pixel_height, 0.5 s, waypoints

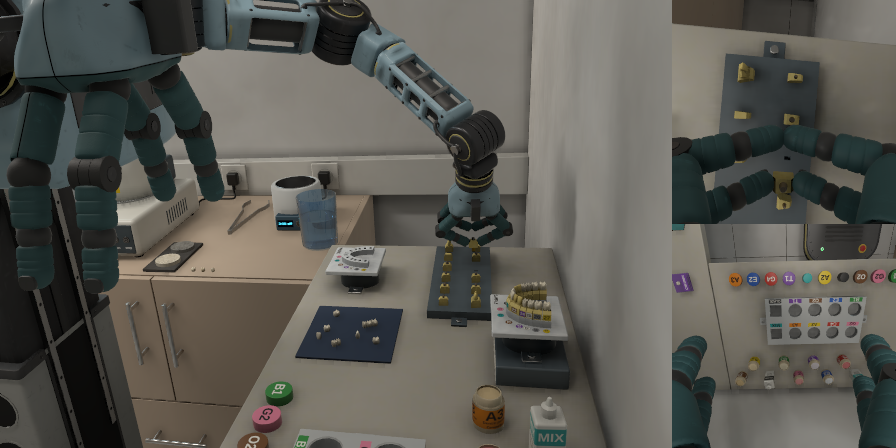R -127 114 333, 0 100 0, 23 0 97, 112, tips 19 -66 131, 19 66 131, -19 66 131, -19 -66 131. L 209 426 980, 6 93 36, 99 -1 -14, 0, tips 19 7 108, 19 -7 108, -19 -14 108, -19 14 108. Base. Camera 489, -3 36 93, 100 8 0

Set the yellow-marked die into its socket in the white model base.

R136216375500500500500t500500500i500500500m500500500r500500500 L433229088500449501500t500499500i500501499m500501499r500499499 B500500500
